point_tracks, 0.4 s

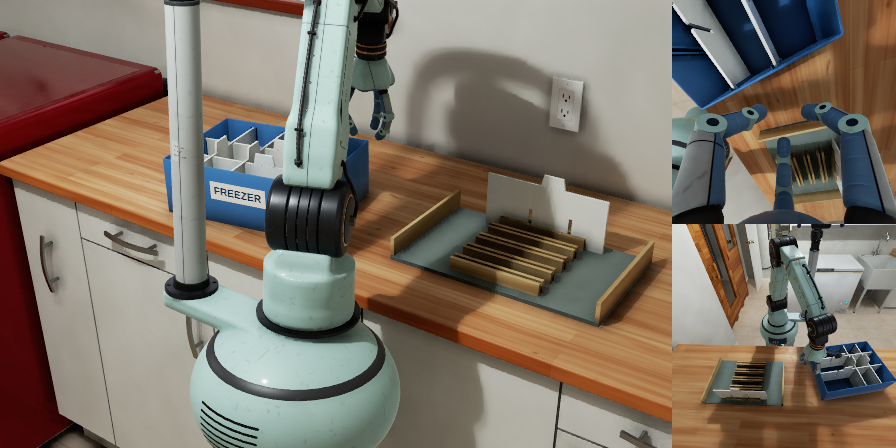R 67 -192 1852, -1 89 47, 99 -6 13, 46, tips 0 -31 147, 27 15 147, -27 15 147. Base. Camera 882, -2 -89 -46
0: (369.6, 69.7, 1.796)
1: (352.1, 128.1, 1.848)
2: (384.3, 126.5, 1.856)
3: (0.000, -0.031, 0.147)
4: (0.027, 0.015, 0.147)
5: (-0.027, 0.015, 0.147)
base: (0.000, 0.000, 0.000)

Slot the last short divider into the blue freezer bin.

0: (430.5, 74.9, 1.761)
1: (413.9, 136.6, 1.803)
2: (442.7, 130.9, 1.828)
4: (0.027, 0.015, 0.146)
